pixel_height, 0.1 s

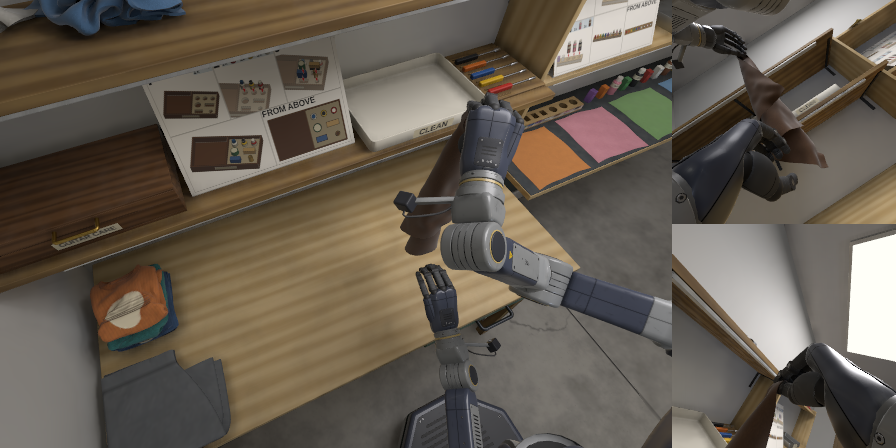R 221 393 473, 22 34 91, 8 -94 33, 0, tips 14 46 124, 23 55 127, 4 49 125, -12 47 122, -28 49 109. L 230 830 388, -20 35 91, 6 94 -35, 30, tips 15 -24 124, 21 -69 125, 4 -69 126, -12 -70 122, -27 -72 110. Base. Camera 1063, -1 84 55, 100 1 0

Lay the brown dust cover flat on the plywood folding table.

R474112671t506537479i496473487m500491495r500500500l500500500 L433271252514497503499t500500501i500500500m500500500l500499500 B500500500
